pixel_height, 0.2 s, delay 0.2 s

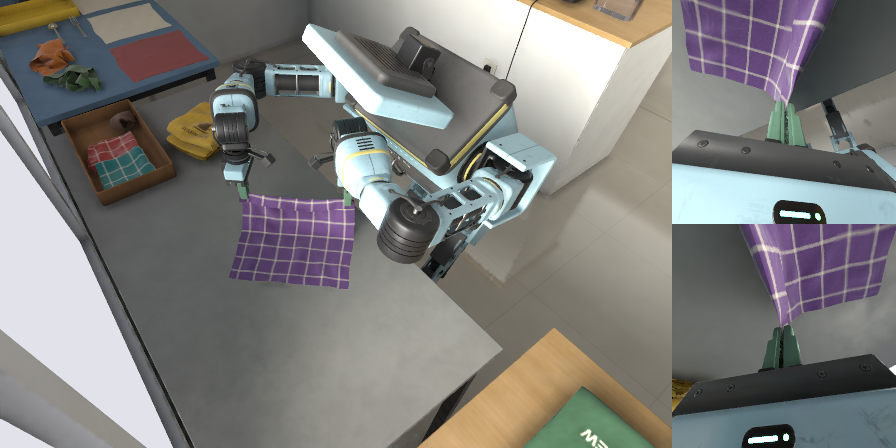R -244 843 829, -1 100 -4, -8 -4 -100, 2. L 31 840 801, 0 100 -5, 8 5 99, 2. Base. Camera 954, 0 76 65, 100 0 0

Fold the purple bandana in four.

R249191079506500499501 L348198082505500500501
